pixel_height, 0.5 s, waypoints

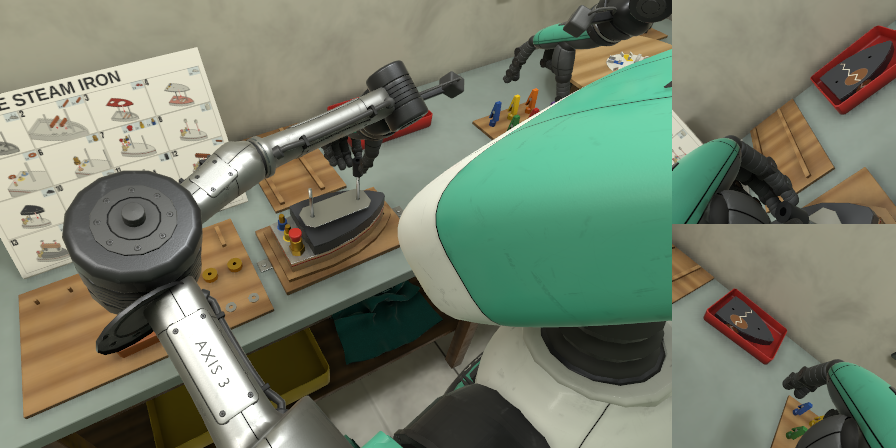R 322 413 652, 0 100 1, -45 -1 89, 96, tips 15 -12 123, 24 106 124, 6 106 125, -10 40 66, -21 40 59. L 29 487 570, -1 100 4, 46 4 -89, 9, tips 15 -35 124, 21 -59 125, 4 -58 125, -13 -54 122, -28 -56 110. Base. Camera 655, -1 75 67, 100 2 0

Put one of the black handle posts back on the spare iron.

R536091242t501499500m500500500r500500500l500500500 L358179127500500500491t501491497i499505498m500503498r500500500l500499500 B500500500
